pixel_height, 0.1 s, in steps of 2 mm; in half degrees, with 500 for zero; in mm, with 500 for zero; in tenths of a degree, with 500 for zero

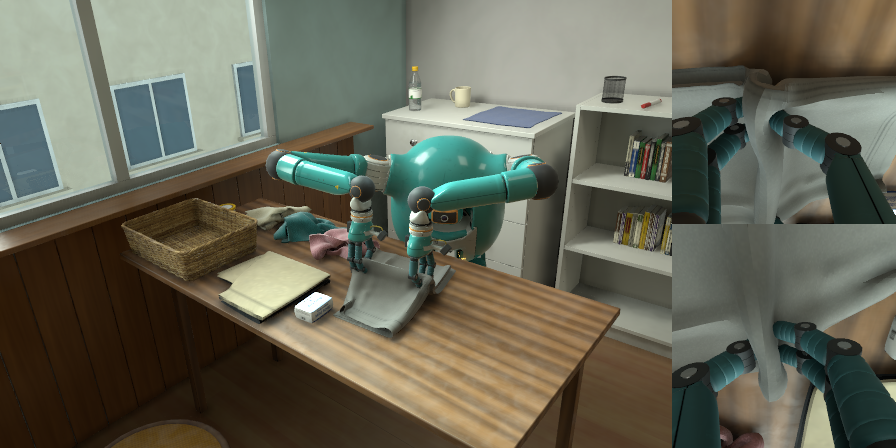R 28 741 1373, -5 100 -7, -59 -9 -80, 4, tips 0 -22 143, 12 -2 145, -12 -1 144. L 176 742 1265, -5 100 -6, -58 -8 -81, 3, tips 0 -5 141, 12 -27 145, -12 -22 146. Base. Camera 1557, -2 40 92, 100 6 0

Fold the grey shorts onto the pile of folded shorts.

R360256425493500506496t500529486i500478486m500479487 L418272425492500505497t500476482i500519494m500527489 B500500500
